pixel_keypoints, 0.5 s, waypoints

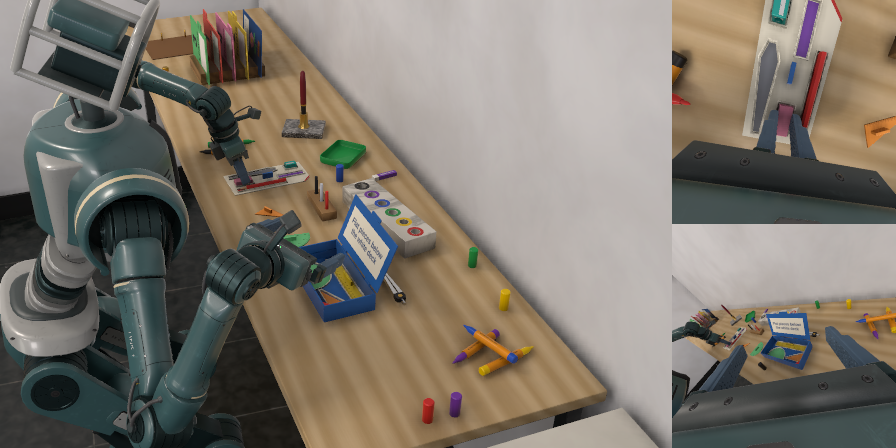R -47 30 1356, 46 -21 86, 82 48 -32, 110. L -223 -115 2027, 25 75 61, 38 50 -78, 17. Base. Camera 1020, 0 -84 -54

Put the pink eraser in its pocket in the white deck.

R431553500 L391366500410435497404419503
